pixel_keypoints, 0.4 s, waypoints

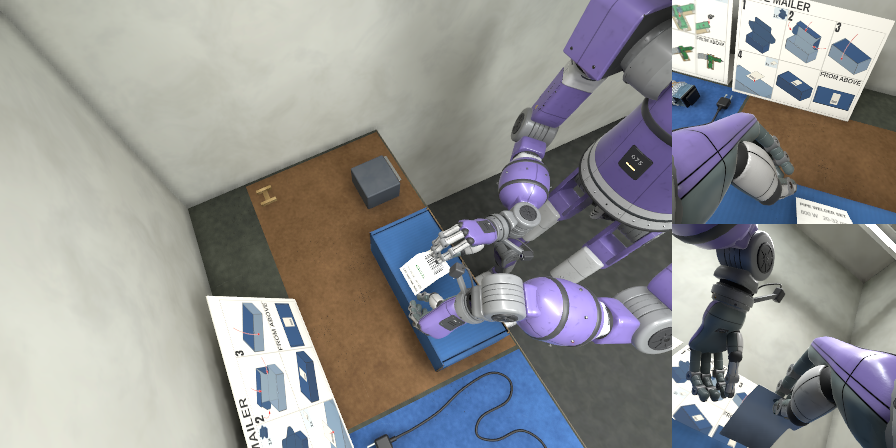R 239 77 853, -79 54 29, -50 -29 -82, 0, tips 15 40 124, 21 51 125, 4 53 125, -12 47 120. L 184 174 832, -17 -17 97, 54 -84 -5, 5, tips 15 -37 124, 21 -57 125, 4 -58 125, -12 -58 121. Base. Camera 1020, -10 -45 -89

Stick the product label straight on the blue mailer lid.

R654509533609551531606549531t501510497i499492497m500497498r500500500 L597609551579573543572590544t500500500i500500500m500500500r500500500 B500500500
